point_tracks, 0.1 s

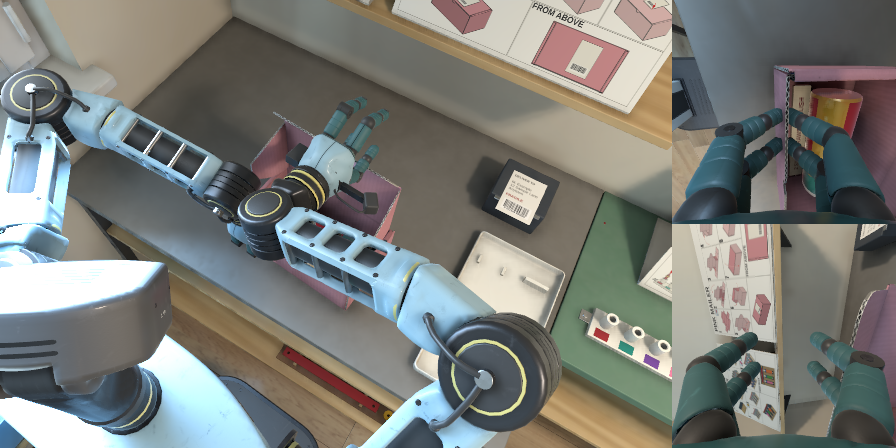R 44 -139 717, 56 -63 54, -13 57 81, 54, tips 19 -35 131, 19 35 131, -19 35 131, -19 -35 131. L -144 23 948, 6 34 94, 57 -78 25, 0, tips 19 6 130, 19 -7 130, -19 -7 130, -19 6 130. Base. Camera 940, 5 -48 -88
0: (317.3, 175.7, 0.653)
1: (369.6, 108.8, 0.687)
2: (360.6, 145.7, 0.747)
3: (0.019, -0.035, 0.131)
4: (0.019, 0.035, 0.131)
5: (-0.019, 0.035, 0.131)
6: (-0.019, -0.035, 0.131)
10: (246.5, 212.9, 0.835)
11: (263.7, 231.1, 0.950)
12: (257.4, 239.3, 0.945)
13: (0.019, 0.006, 0.130)
14: (0.019, -0.007, 0.130)
15: (-0.019, -0.007, 0.130)
16: (-0.019, 0.006, 0.130)
base: (0.000, 0.000, 0.000)

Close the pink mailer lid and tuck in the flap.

0: (311.9, 191.0, 0.670)
1: (363.2, 125.1, 0.705)
2: (354.9, 159.7, 0.764)
10: (246.3, 212.7, 0.834)
11: (263.6, 230.9, 0.950)
12: (257.3, 239.0, 0.945)
13: (0.019, -0.016, 0.116)
14: (0.019, 0.025, 0.108)
15: (-0.019, 0.025, 0.107)
16: (-0.019, -0.025, 0.107)
